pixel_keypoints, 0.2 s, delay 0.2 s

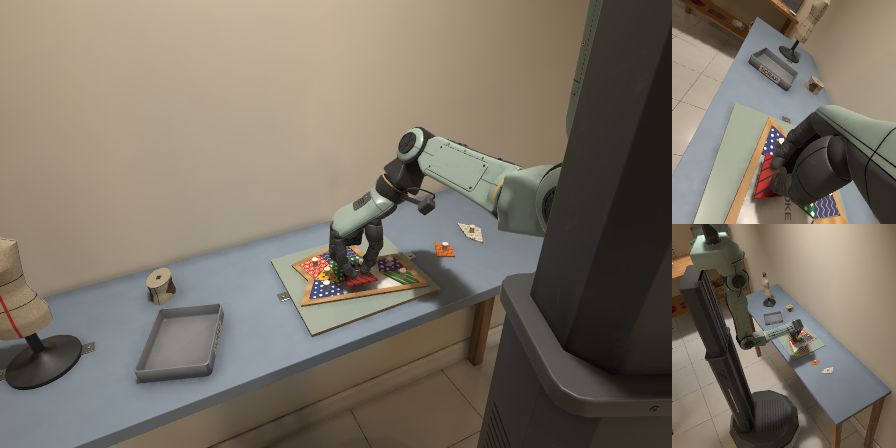R 43 88 829, 5 86 51, -100 7 -2, 5, tips 20 43 149, 31 67 150, 8 67 150, -13 48 77. Base. Camera 552, -5 -86 -51

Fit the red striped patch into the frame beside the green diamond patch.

R518493505523570504514570504t500502500i500500499m500498500r500500500 B500500500
